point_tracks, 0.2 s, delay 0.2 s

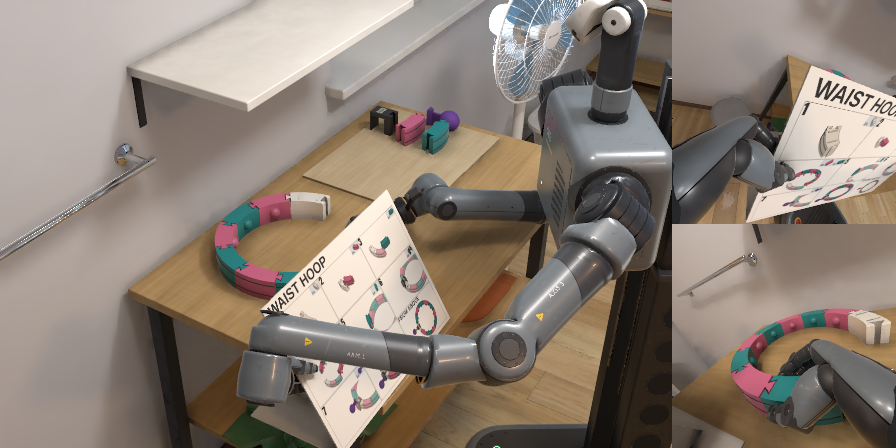R 40 71 1956, -37 90 -25, -89 -26 38, 32, tips 17 19 124, 25 68 125, 6 67 125, -15 76 121. L -50 242 1513, 68 9 73, 73 -18 -66, 0, tips 17 -39 124, 24 -52 125, 6 -53 124, -13 -54 121. Camera 1205, -2 -82 -57
0: (373.5, 206.4, 1.986)
1: (364.3, 259.2, 1.946)
2: (342.9, 252.6, 1.966)
3: (0.017, 0.019, 0.124)
4: (0.025, 0.068, 0.125)
5: (0.006, 0.067, 0.125)
6: (-0.015, 0.076, 0.121)
10: (251.6, 370.4, 1.425)
11: (309.5, 367.7, 1.506)
12: (301.0, 368.6, 1.519)
13: (0.017, -0.039, 0.124)
14: (0.024, -0.052, 0.125)
15: (0.006, -0.053, 0.124)
16: (-0.013, -0.054, 0.121)

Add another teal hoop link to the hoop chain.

0: (373.4, 206.5, 1.986)
1: (364.6, 259.4, 1.946)
2: (342.4, 252.6, 1.966)
3: (0.017, 0.018, 0.124)
4: (0.025, 0.070, 0.125)
5: (0.006, 0.068, 0.125)
6: (-0.015, 0.077, 0.121)
10: (251.4, 370.2, 1.425)
11: (309.3, 367.5, 1.506)
12: (300.8, 368.4, 1.519)
13: (0.023, -0.071, 0.109)
14: (0.022, -0.032, 0.116)
15: (0.006, -0.045, 0.120)
16: (-0.014, -0.051, 0.120)
